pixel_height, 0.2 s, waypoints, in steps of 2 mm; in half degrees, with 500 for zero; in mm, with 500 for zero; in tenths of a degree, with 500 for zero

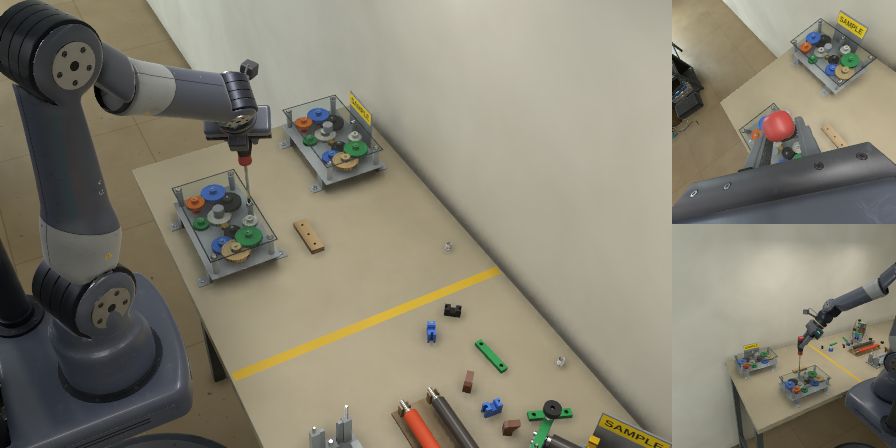R -174 844 1094, -5 80 60, 100 1 6, 33. Base. Camera 1907, 0 70 72, 100 1 0

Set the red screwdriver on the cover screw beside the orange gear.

R241138530499525499467 B500500500
